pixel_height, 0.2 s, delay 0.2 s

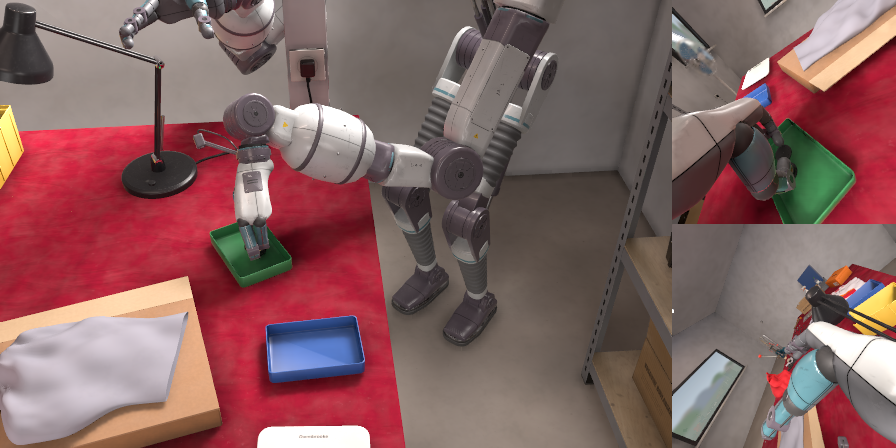R -314 567 1245, -1 10 -99, -100 1 1, 119, tips 21 -14 152, 30 130 154, 6 130 154. L -185 952 1103, 0 100 -2, -18 2 98, 12, tips 24 -35 133, 26 -80 136, 9 -55 82. Camera 984, -2 63 78, 100 3 0

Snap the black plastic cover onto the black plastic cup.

R167031417t500500500i500500500m500500500 L271239031500500500488t500497499i501505498m500499498
